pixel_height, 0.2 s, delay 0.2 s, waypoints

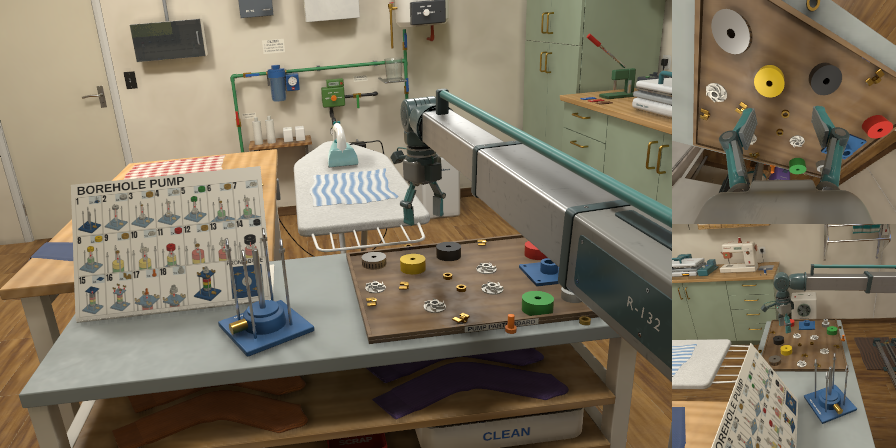R 161 447 1219, 0 100 0, 85 0 53, 71. Camera 581, -3 35 94, 100 8 0

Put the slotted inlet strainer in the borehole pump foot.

R378227103500498500500
